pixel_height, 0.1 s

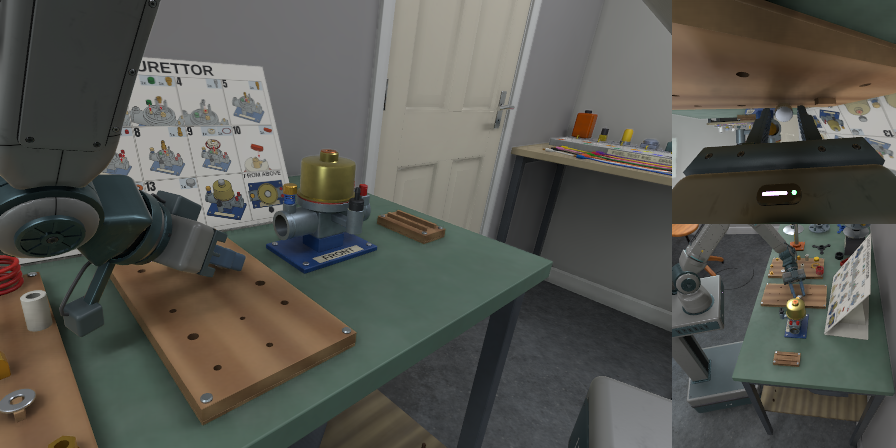R -128 223 440, 36 55 75, -90 0 43, 38. Camera 243, 3 36 93, 100 -7 0

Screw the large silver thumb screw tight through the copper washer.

R219255020500500500482
